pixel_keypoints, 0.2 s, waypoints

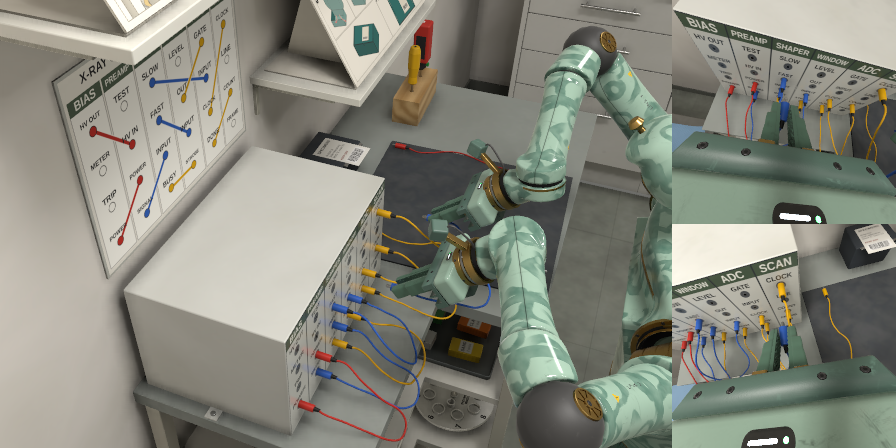R 182 -14 1317, -71 30 64, 38 -60 70, 12. L 106 98 1159, -71 31 64, 38 -59 71, 12. Base. Camera 1891, 0 -76 -65

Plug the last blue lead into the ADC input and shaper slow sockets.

R631509490575544494578533488 L619590469558614467553626474 B500500500
